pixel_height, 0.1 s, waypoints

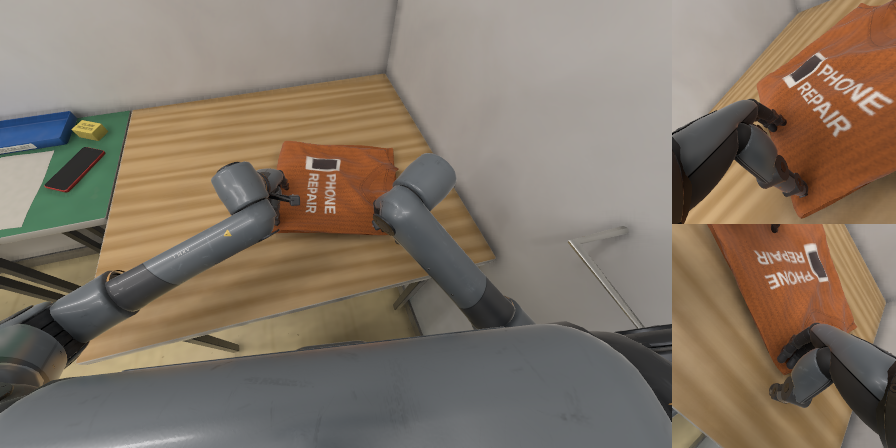R 132 536 293, 24 93 -26, -38 34 86, 34, tips 17 21 123, 26 71 125, 6 72 124, -15 72 121. L -145 543 381, -1 100 0, -2 0 -100, 92, tips 17 7 123, 29 -101 125, 6 -102 125, -18 -102 121. Base. Camera 564, 0 86 50, 100 0 0

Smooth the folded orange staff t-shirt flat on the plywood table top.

R393228040500500500501t500499500i500502501m500500500r500500500 L278202018501500500498t500497500i500499500m500500500r500501500 B500500500
